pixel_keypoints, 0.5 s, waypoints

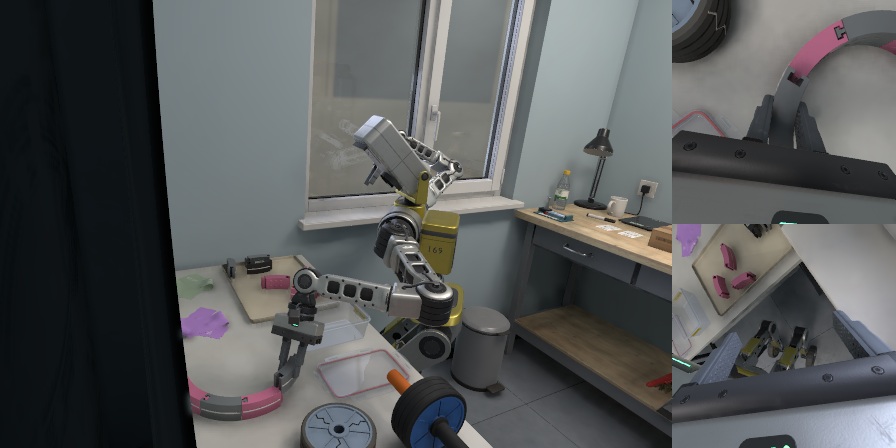R 134 -169 1703, -54 84 0, -9 -6 99, 110. L -109 338 988, -21 97 -9, -92 -17 35, 26. Base. Camera 705, 6 -95 -32

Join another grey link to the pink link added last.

R548398500 L463656510448731505456735514 B500500500
